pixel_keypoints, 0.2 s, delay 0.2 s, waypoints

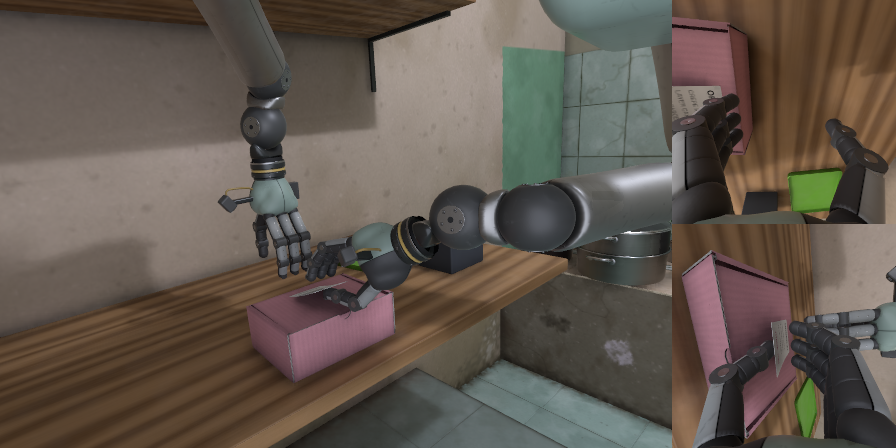R -12 88 616, -69 41 59, -35 -91 22, 15, tips 0 -17 145, 23 15 146, 0 16 147, -23 15 146. L -107 60 737, 6 96 26, -59 -17 79, 100, tips 0 59 145, 23 -58 147, 0 -58 147, -23 -58 147. Base. Camera 332, -9 -97 -22

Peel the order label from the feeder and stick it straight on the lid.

R551540500496602499487566501t500499501i500501500m500500500r500501500 L442459476434546476465570480t500500499i500500499m500500499r500500500 B500500500
